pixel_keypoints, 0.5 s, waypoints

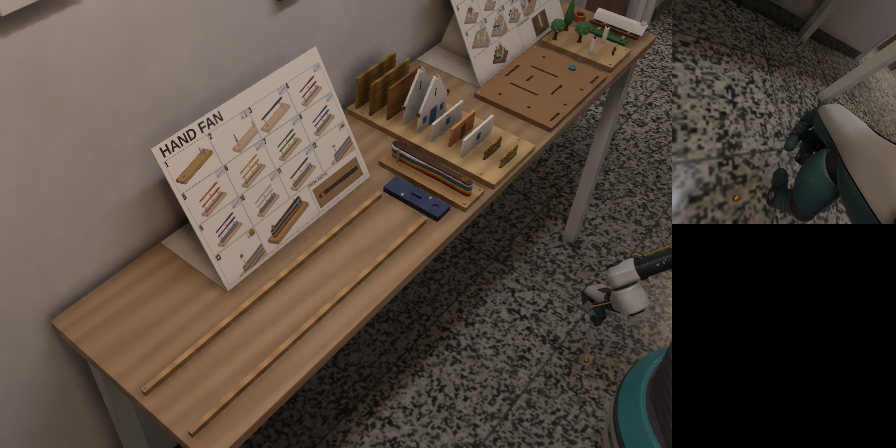R 703 253 2078, 2 70 72, -21 -70 69, 11, tips 17 28 107, 17 66 108, 7 43 74, -10 41 66, -21 39 59. Base. Camera 1866, 0 -70 -72

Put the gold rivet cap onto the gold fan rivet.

R750634544746681540738666542t500500500i500500500m500500500r500500500l500500500 B500500500
